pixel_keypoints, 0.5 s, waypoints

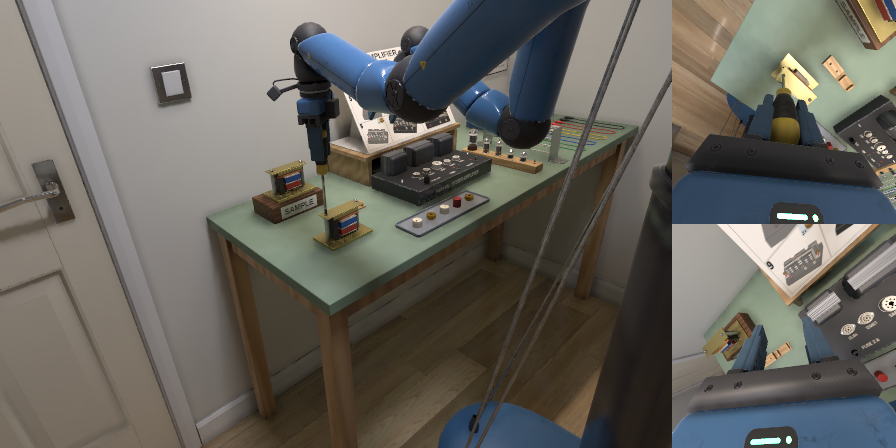R 125 -295 1186, -28 55 79, 96 10 27, 50. L -34 -157 958, 7 88 46, 32 -46 83, 30. Base. Camera 538, -7 -88 -47

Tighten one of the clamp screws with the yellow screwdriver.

R562284500 L479306496487386483482390511 B500500500
